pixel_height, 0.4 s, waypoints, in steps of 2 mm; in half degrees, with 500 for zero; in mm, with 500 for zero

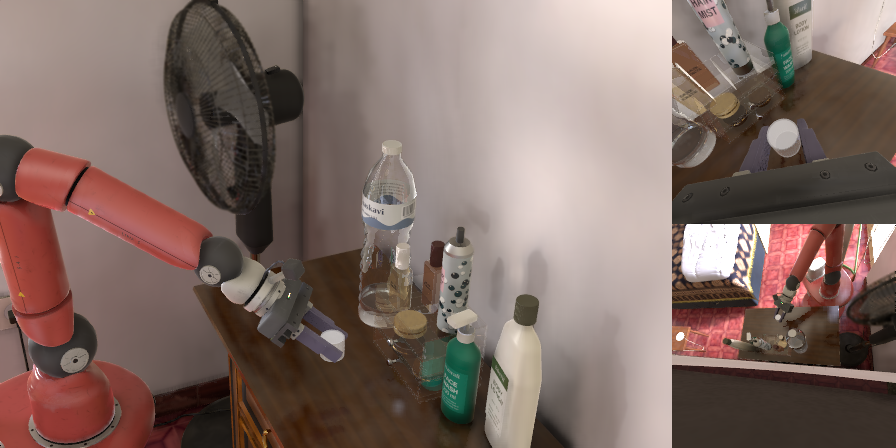R 16 863 1115, 81 57 -15, -19 0 -98, 36. Camera 1619, 1 50 86, 100 -2 0

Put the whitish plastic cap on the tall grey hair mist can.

R378265446500499500498
